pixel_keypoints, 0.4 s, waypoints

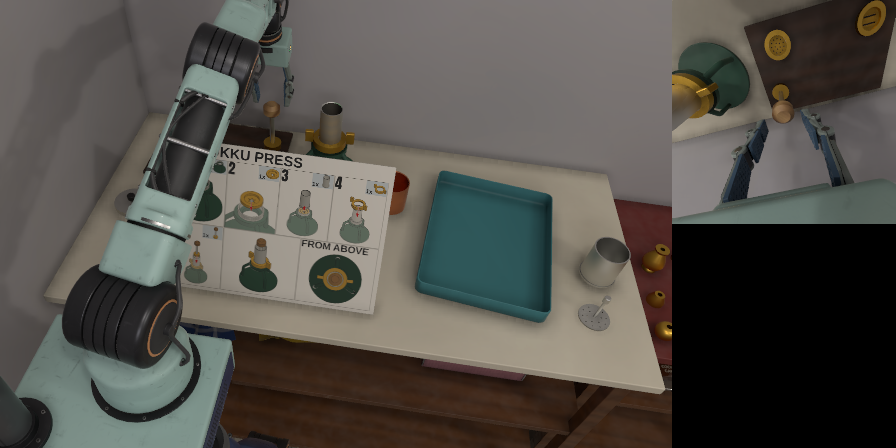R -149 -299 1319, -4 48 87, -99 -14 3, 60. Base. Camera 964, 6 -66 -75

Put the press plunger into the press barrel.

R433269519452327517419320517 B500500500
